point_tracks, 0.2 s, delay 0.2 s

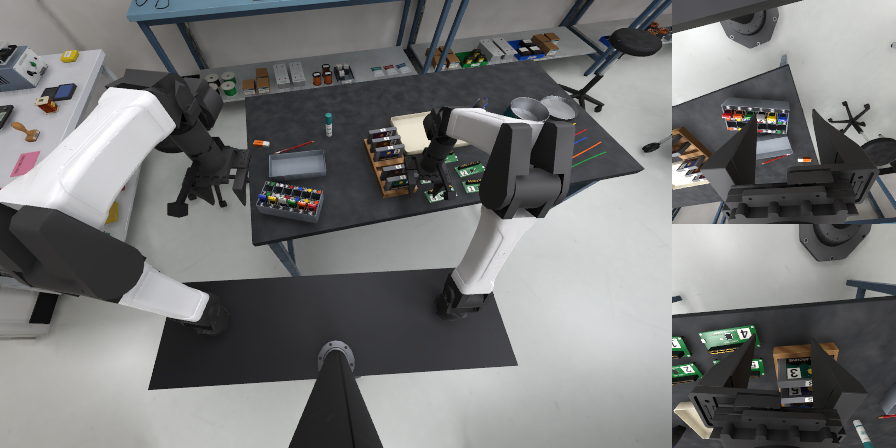R 277 -94 718, -1 44 90, -100 2 -2, 75. L -260 -54 536, 2 40 92, -100 -2 3, 75. Camera 685, 0 -44 -90
0: (436.8, 169.1, 0.611)
1: (436.1, 193.5, 0.719)
2: (406.6, 194.0, 0.718)
10: (197.2, 169.7, 0.426)
11: (207.0, 200.2, 0.537)
12: (246.1, 200.9, 0.535)

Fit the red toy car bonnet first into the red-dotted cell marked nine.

10: (211.9, 169.1, 0.440)
11: (223.3, 194.1, 0.559)
12: (257.6, 202.3, 0.543)
